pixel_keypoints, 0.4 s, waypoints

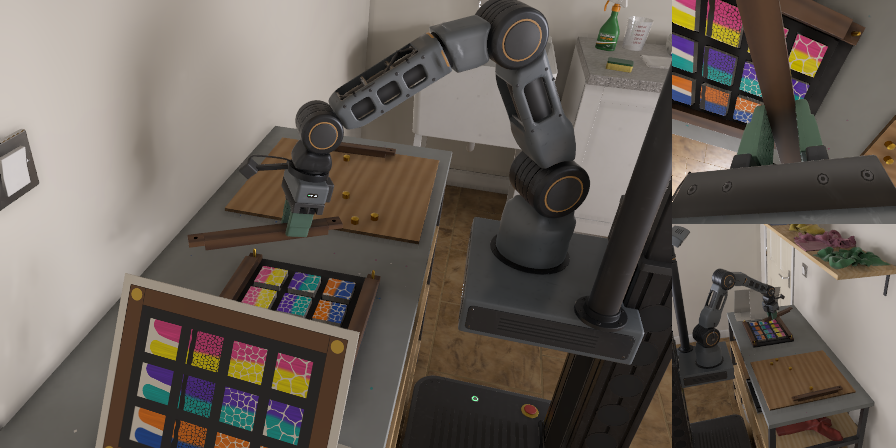R -73 1 1054, -24 84 48, -28 -53 80, 25. Base. Camera 737, 4 -84 -54

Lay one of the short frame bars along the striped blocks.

R470512379453606401455595385 B500500500
